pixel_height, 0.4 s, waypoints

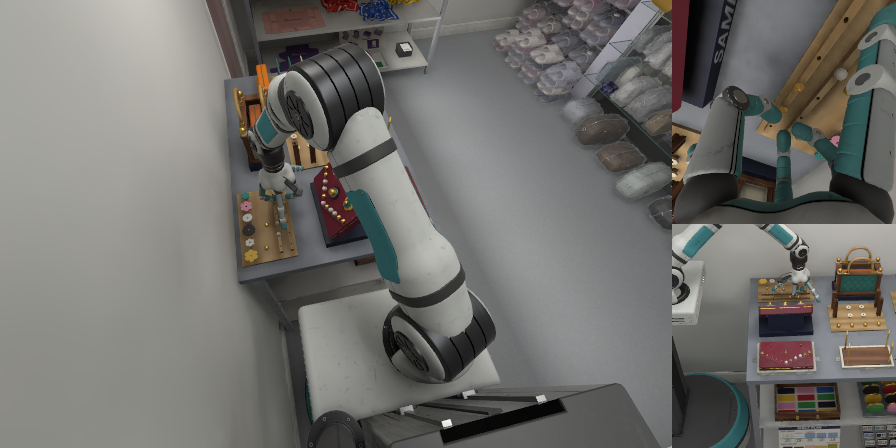R -169 774 544, 0 100 0, -99 0 17, 19, tips 0 -18 133, 110 -35 132, 10 14 133, -10 14 133, -113 -37 129. Base. Head -12 60. Camera 824, 0 87 50, 100 0 0

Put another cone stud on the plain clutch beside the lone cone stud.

R283201021500499500501t500500500i503499497m500500500r500500500l500500500 B500500500
